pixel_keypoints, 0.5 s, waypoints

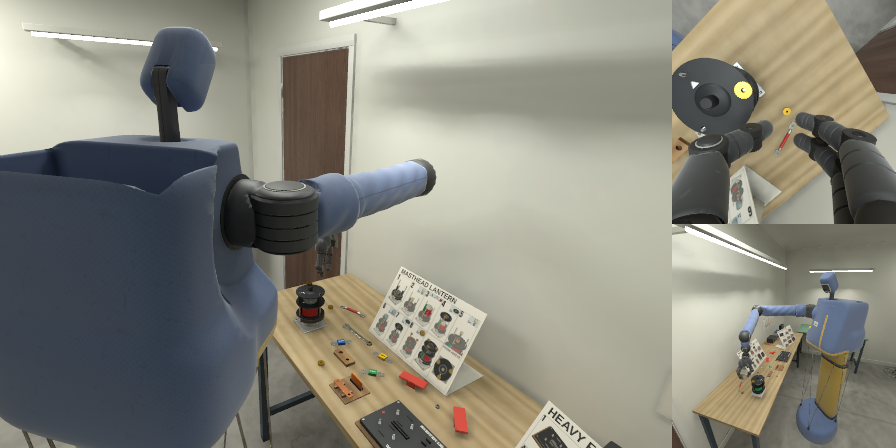R -54 194 1663, -2 89 45, 23 -43 87, 28, tips 0 -26 177, 15 24 178, -15 24 178. Base. Camera 1780, 3 -95 -32

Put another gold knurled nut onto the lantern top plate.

R500548538497590527500580534t500499500i500500500m500500500 B500500500
